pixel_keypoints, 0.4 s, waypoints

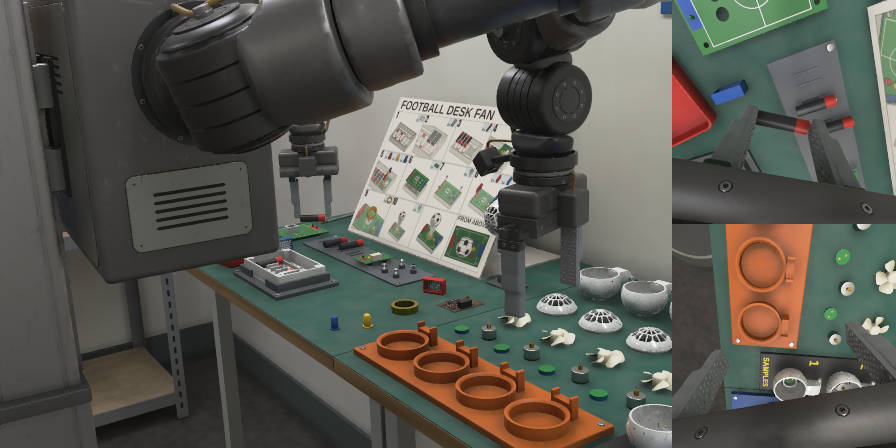R 227 71 926, 6 97 25, 67 -23 70, 110. L -45 -26 1648, 7 96 26, 100 -5 -7, 49. Base. Camera 469, -6 -97 -25

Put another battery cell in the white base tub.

R705435500 L462388476478483464456478487 B500500500
